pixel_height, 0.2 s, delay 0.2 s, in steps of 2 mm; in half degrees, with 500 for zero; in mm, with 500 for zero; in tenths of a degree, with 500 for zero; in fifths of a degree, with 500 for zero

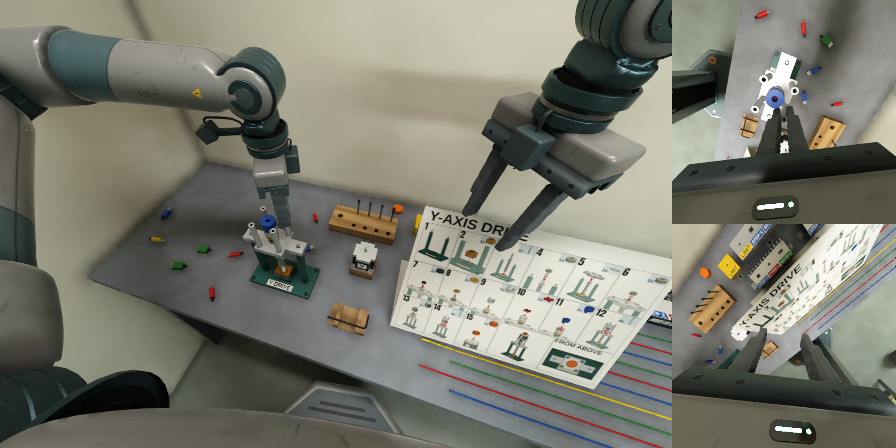R 230 290 241, 0 100 0, 36 0 -93, 61. L -108 392 344, -1 100 0, -17 0 98, 11. Base. Head 9 50. Camera 1397, 0 77 64, 100 0 0

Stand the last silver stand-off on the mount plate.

R445211547500518500515 L282212510500500500511 B500500500 E500499
